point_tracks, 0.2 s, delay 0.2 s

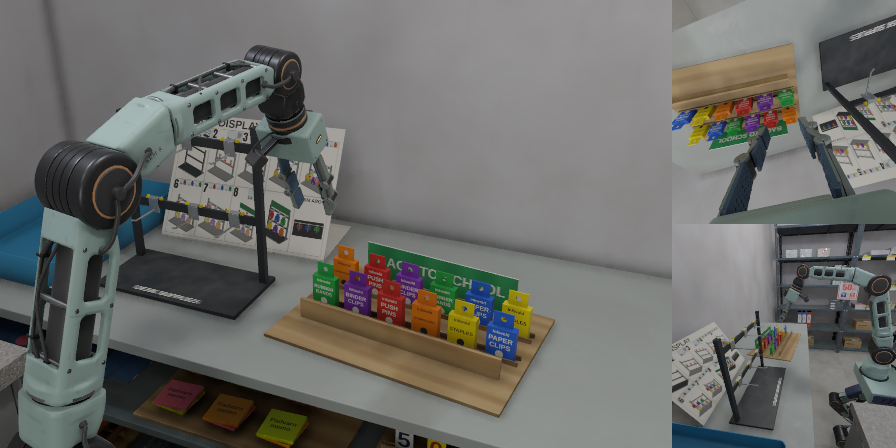R -41 -44 1282, 19 65 73, -89 -20 41, 52. Base. Camera 780, -1 -90 -43
0: (296.0, 148.3, 1.194)
1: (329.9, 201.9, 1.268)
2: (293.9, 194.4, 1.297)
base: (0.000, 0.000, 0.000)

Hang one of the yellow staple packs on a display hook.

0: (344.7, 185.2, 1.171)
1: (380.4, 232.8, 1.248)
2: (343.2, 224.6, 1.279)
